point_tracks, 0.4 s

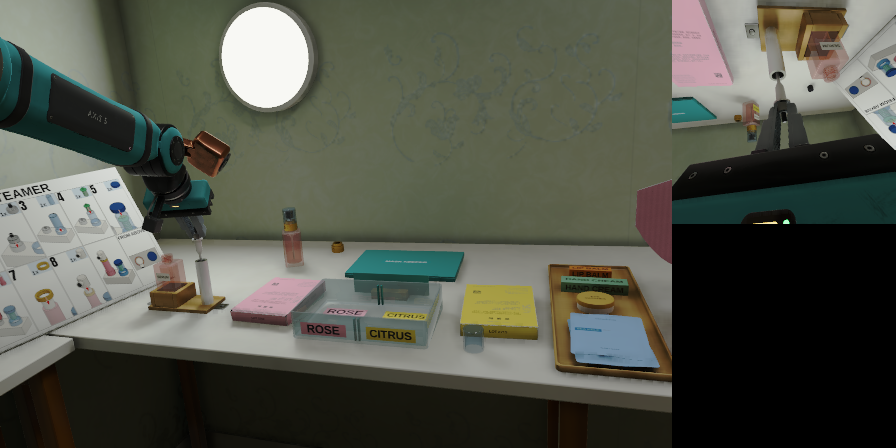R -272 12 1043, 11 59 80, -99 7 9, 11. Camera 1168, -9 -96 -25
0: (173.5, 189.9, 0.947)
1: (202.9, 228.9, 1.042)
2: (187.4, 230.0, 1.045)

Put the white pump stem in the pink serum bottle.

0: (149.9, 150.3, 0.940)
1: (178.9, 193.2, 1.035)
2: (168.7, 194.0, 1.037)
